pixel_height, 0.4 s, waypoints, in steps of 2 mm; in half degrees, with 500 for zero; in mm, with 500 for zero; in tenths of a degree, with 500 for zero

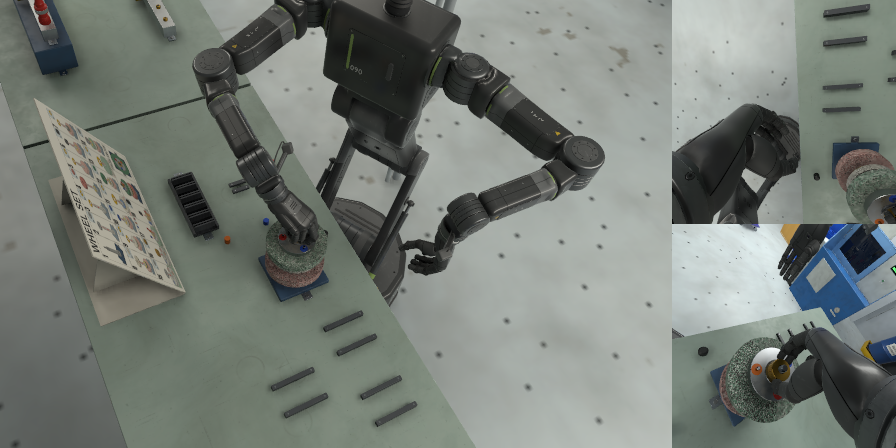R 50 1258 825, 0 100 1, 88 0 -47, 30, tips 14 24 124, 24 70 125, 6 69 125, -10 41 65, -21 39 59. L 315 1247 769, -68 66 32, -56 -75 34, 40, tips 15 -19 124, 21 -74 125, 4 -75 125, -12 -75 122, -28 -77 109. Base. Camera 2294, 9 82 56, 99 -11 0

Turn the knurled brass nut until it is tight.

R297231518500574501483t504525493i498487497m499487496r500500495l501500496 L408256524500500500499t500500500i500501500m500500500r500500500l500500500 B500500500
